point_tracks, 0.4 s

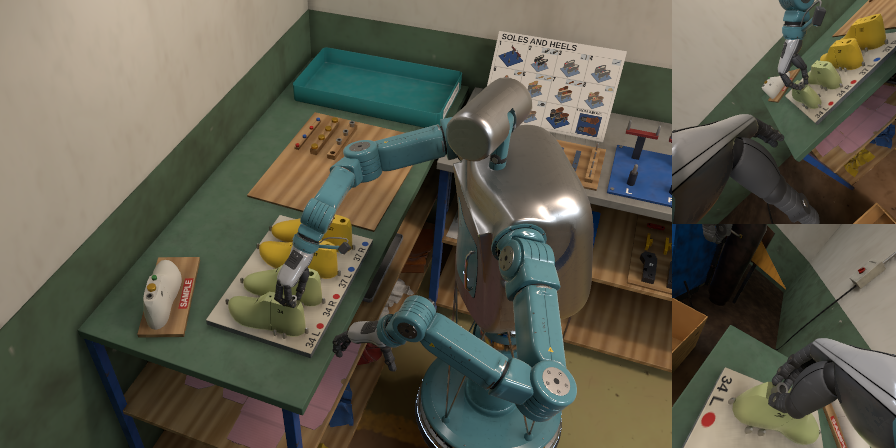R -103 183 1750, -1 74 67, -68 49 -55, 11, tips 15 33 124, 24 58 125, 6 61 125. L 66 287 1536, 3 74 68, 91 26 -32, 96, tips 15 12 123, 21 -106 124, 4 -106 125. Base. Camera 2246, -3 -74 -67
0: (291.4, 263.5, 1.669)
1: (297.6, 294.3, 1.758)
2: (288.6, 301.3, 1.742)
3: (0.015, 0.033, 0.124)
4: (0.024, 0.058, 0.125)
5: (0.006, 0.061, 0.125)
10: (365.6, 320.5, 1.455)
11: (390.8, 365.3, 1.517)
12: (341.0, 347.9, 1.555)
13: (0.015, 0.012, 0.123)
14: (0.021, -0.106, 0.124)
15: (0.004, -0.106, 0.125)
base: (0.000, 0.000, 0.000)

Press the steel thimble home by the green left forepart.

0: (291.4, 263.3, 1.669)
1: (299.7, 292.5, 1.763)
2: (286.4, 302.8, 1.737)
3: (0.015, 0.026, 0.124)
4: (0.024, 0.067, 0.125)
5: (0.006, 0.068, 0.125)
10: (365.8, 320.5, 1.455)
11: (390.8, 365.3, 1.518)
12: (341.0, 347.8, 1.555)
